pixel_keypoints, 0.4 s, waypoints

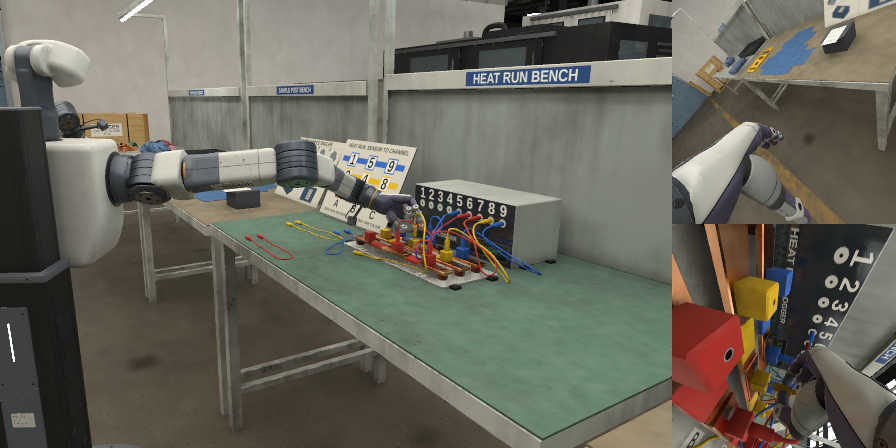R 217 20 1416, 47 63 -62, 86 -15 49, 0, tips 17 36 106, 18 57 108, 7 44 65, -10 42 58, -22 41 53. L -797 -157 1716, 0 97 23, 3 23 -97, 96, tips 15 12 123, 21 -106 124, 4 -106 125, -13 -107 122, -28 -104 102. Base. Camera 1252, 0 -97 -23

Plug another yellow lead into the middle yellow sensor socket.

R554475501576517502582514502t504520487i505481486m500501498r500501498l500500500 L253372500 B500500500
